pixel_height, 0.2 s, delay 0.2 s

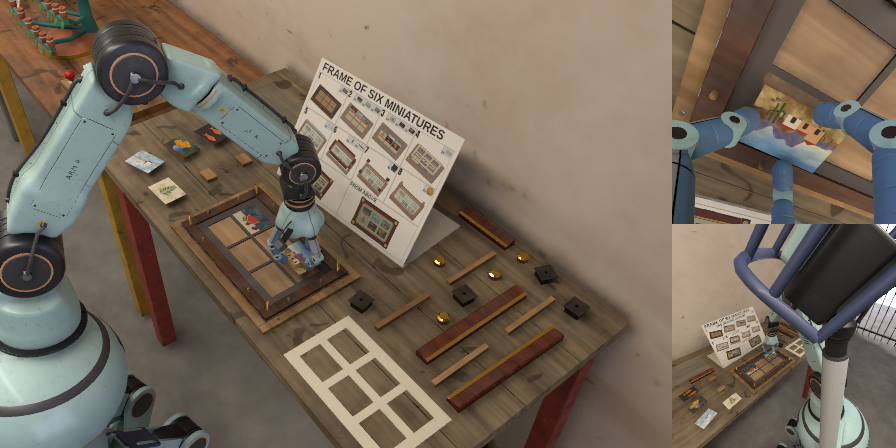R -60 1027 985, -1 100 2, -61 -2 79, 50, tips 0 -30 146, 30 16 147, -31 17 147. Base. Camera 1075, 1 69 72, 100 -1 0

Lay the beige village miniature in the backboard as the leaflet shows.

R300257039500500499485t500504499i492497498m508497498 B500500500
